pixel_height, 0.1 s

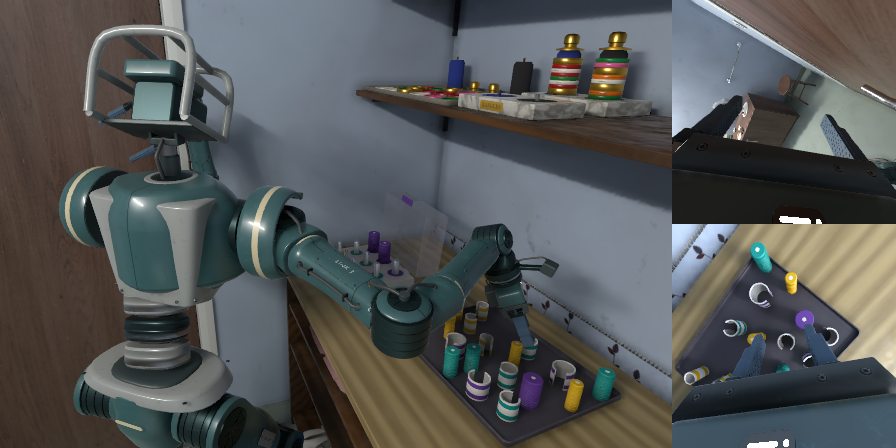R 389 517 745, 42 90 -11, -26 0 -97, 55. L -564 216 1144, -87 44 -22, 35 87 36, 110. Base. Camera 667, 0 36 93, 100 -1 0

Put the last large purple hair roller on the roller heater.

R537352122500503500500 L119139451
